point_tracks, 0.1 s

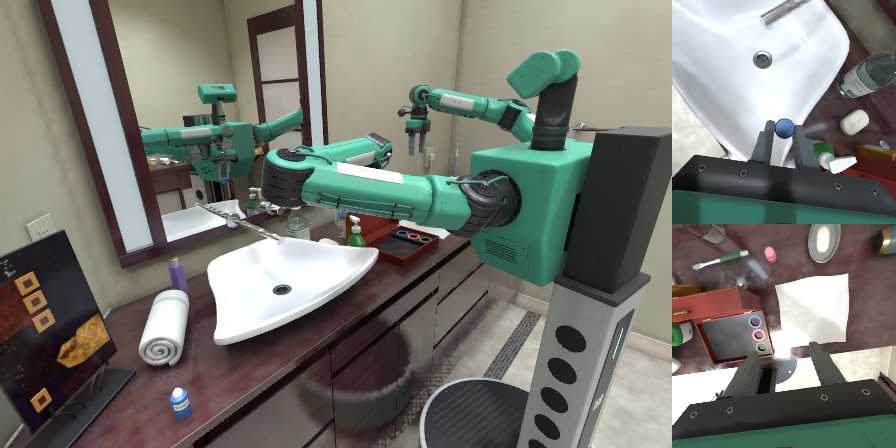R 323 -293 1333, 3 93 36, 69 -28 67, 64. L 24 -40 1015, -44 84 32, -2 -36 93, 24. Base. Camera 569, -4 -93 -37
0: (417.6, 118.5, 1.290)
1: (410.0, 151.3, 1.305)
2: (421.1, 148.4, 1.361)
10: (361.0, 175.0, 0.976)
11: (342.5, 207.7, 1.035)
12: (343.1, 212.4, 0.994)
base: (0.000, 0.000, 0.000)

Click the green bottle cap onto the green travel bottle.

0: (417.9, 118.5, 1.291)
1: (410.3, 151.3, 1.307)
2: (421.4, 148.5, 1.363)
10: (361.4, 174.8, 0.977)
11: (343.1, 208.7, 1.025)
12: (343.4, 210.8, 1.006)
base: (-0.001, 0.017, 0.021)
